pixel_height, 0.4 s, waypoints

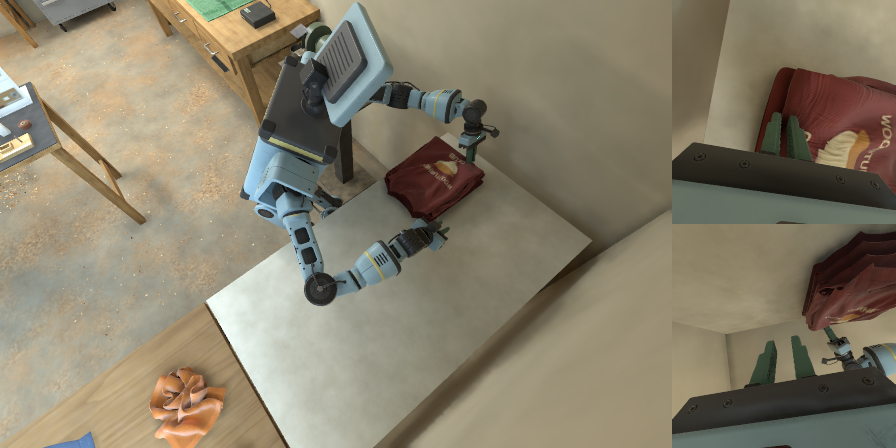R 299 1057 547, 66 53 53, -63 1 78, 22. L 482 1127 897, 12 93 -36, -78 -13 -61, 10. Base. Camera 1215, -6 88 48, 100 7 0

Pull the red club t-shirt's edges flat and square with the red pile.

R442226158 L473156087503499496510 B500500500
